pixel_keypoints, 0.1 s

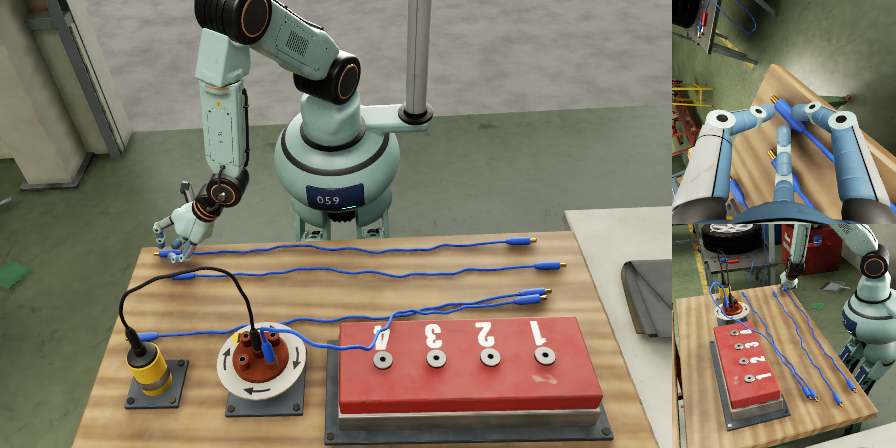R -377 55 1328, -63 54 56, 78 47 42, 22, tips 0 -20 145, 16 9 145, -16 9 145. Base. Camera 960, -7 -72 -69

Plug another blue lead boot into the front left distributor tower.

R363496505329534506343545504t500501502i499499502m501500502 B500500500
